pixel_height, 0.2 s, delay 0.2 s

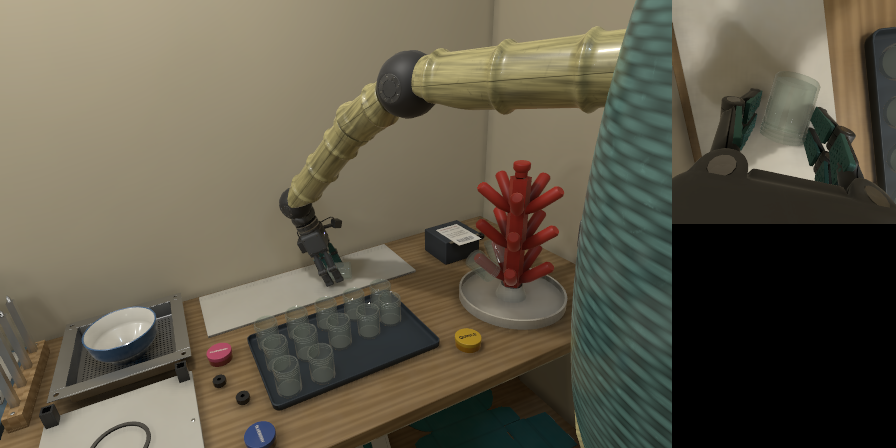R -67 640 1067, 35 94 -1, -3 0 -100, 66. Camera 673, -4 42 91, 100 9 0

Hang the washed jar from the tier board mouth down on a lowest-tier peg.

R334269036500500515500
